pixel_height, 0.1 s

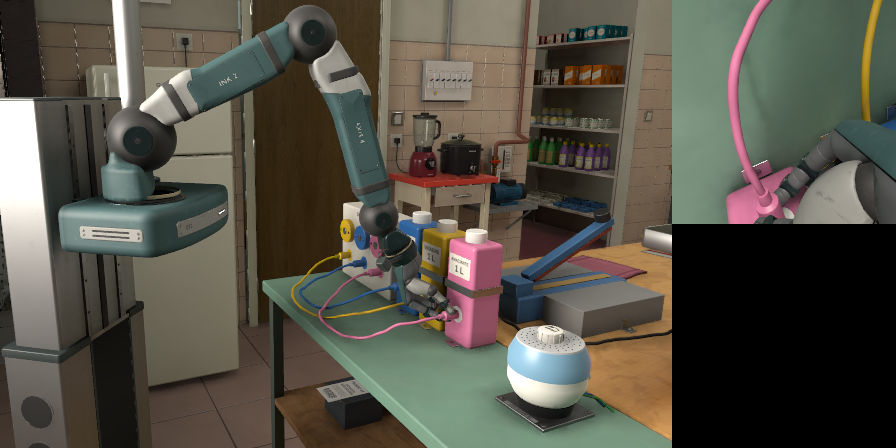R 224 421 1078, 82 46 -33, -20 77 60, 5, tips 18 33 123, 16 60 125, 7 45 63. Base. Camera 488, 0 22 98, 100 -1 0

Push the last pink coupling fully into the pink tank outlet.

R453310070500500498495t500524491i504474488m500500500 B500500500
